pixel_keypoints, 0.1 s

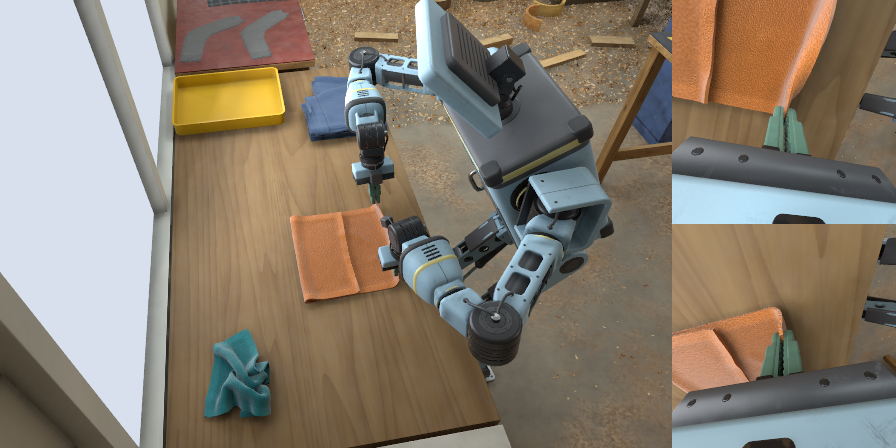R 115 -74 1579, 11 79 60, 97 -20 9, 3. L 164 122 1409, 1 48 88, 97 -20 10, 4. Base. Camera 1198, 0 -66 -75

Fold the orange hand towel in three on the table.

R525404487529456489534455488 L555533485558561486552564487
